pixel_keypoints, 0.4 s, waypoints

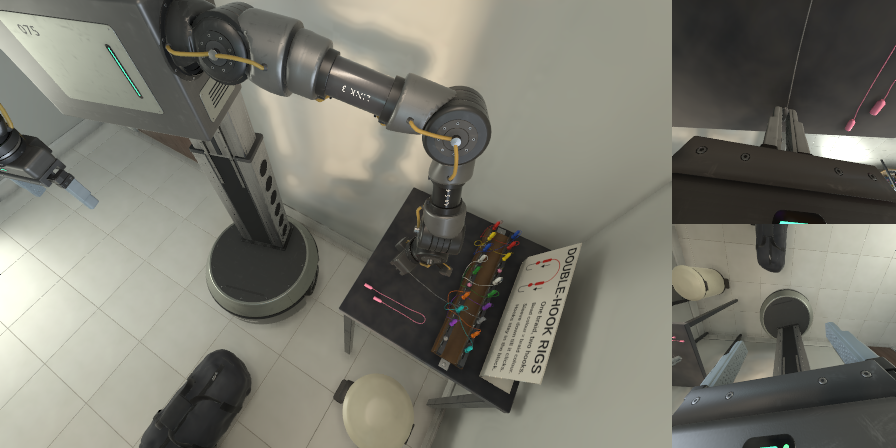R -518 -54 622, 3 49 87, -97 -21 15, 110. L 181 104 944, -19 27 94, -71 62 -33, 8. Base. Camera 1689, -3 -49 -87

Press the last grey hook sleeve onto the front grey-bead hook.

R172391501257466501200446501 L572524433566562425571556423 B500500500
